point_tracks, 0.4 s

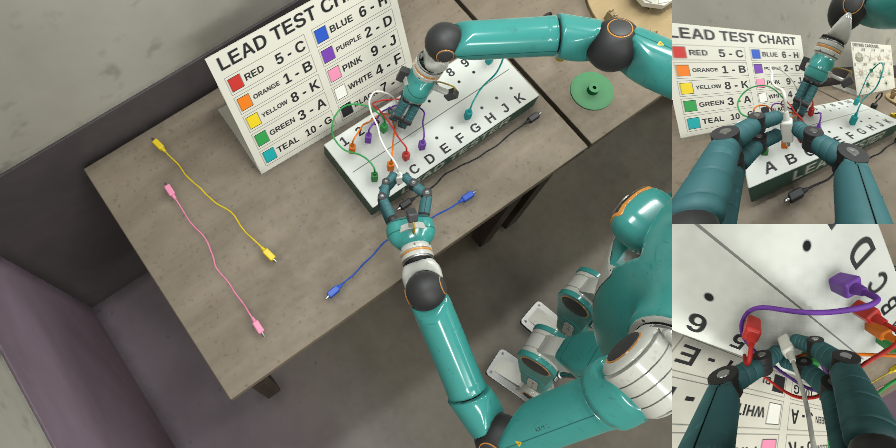R 136 -238 1427, -27 42 86, -21 85 -48, 0, tips 0 -8 143, 12 14 148, -12 2 144. L 121 -83 1288, -16 -87 47, 99 -16 5, 8, tips 0 16 144, 12 -9 146, -12 -9 147. Base. Camera 1351, 0 -32 -95
0: (419.5, 78.8, 1.323)
1: (398.8, 109.1, 1.431)
2: (397.3, 116.3, 1.422)
3: (0.000, -0.008, 0.143)
4: (0.012, 0.014, 0.148)
5: (-0.012, 0.002, 0.144)
10: (410.7, 234.2, 1.232)
11: (404.4, 179.2, 1.289)
12: (390.1, 181.5, 1.288)
13: (0.000, 0.016, 0.144)
14: (0.012, -0.009, 0.146)
15: (-0.012, -0.009, 0.147)
base: (0.000, 0.000, 0.000)

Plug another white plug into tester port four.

0: (419.5, 79.0, 1.323)
1: (399.9, 104.2, 1.439)
2: (396.3, 121.5, 1.416)
3: (0.000, -0.025, 0.146)
4: (0.012, 0.021, 0.146)
5: (-0.012, 0.021, 0.147)
10: (410.7, 234.2, 1.231)
11: (402.4, 179.5, 1.289)
12: (392.3, 181.2, 1.288)
13: (0.000, 0.007, 0.141)
14: (0.012, -0.002, 0.143)
15: (-0.012, -0.002, 0.145)
